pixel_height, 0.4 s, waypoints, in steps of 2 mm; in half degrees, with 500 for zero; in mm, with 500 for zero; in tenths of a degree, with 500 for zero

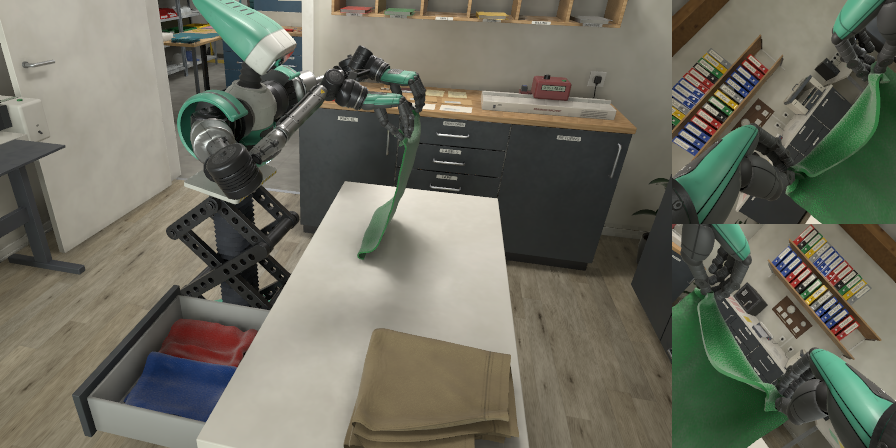R 182 377 1212, 52 85 -13, 86 -50 14, 2, tips 10 34 124, 22 50 125, 1 52 128, -13 48 121, -28 49 109. L 241 366 1413, 51 85 -12, -69 49 54, 0, tips 15 -37 124, 23 -53 124, 7 -50 127, -13 -47 122, -28 -49 109. Base. Camera 1520, 1 47 88, 100 -2 0

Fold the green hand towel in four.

R420142560500500499498t509536484i497484492m504486492r500500500l500500500 L430116566499500501500t504469485i497512495m498513493r500500500l500500500 B500500500
